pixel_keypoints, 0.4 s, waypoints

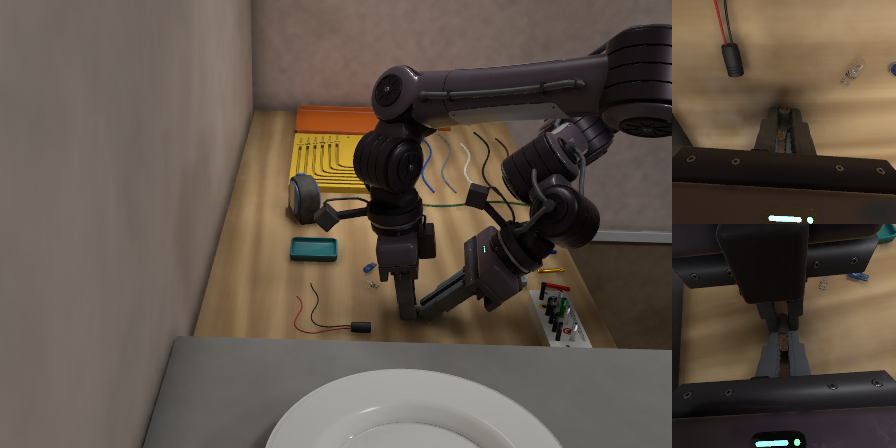R 125 108 1041, -72 56 40, 12 -47 87, 9. L 95 108 1046, 15 88 45, 12 -47 87, 13. Camera 1450, 3 -88 -47

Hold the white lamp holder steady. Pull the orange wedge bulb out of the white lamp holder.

R680548499605630501606615497 L558500500568611498568629501
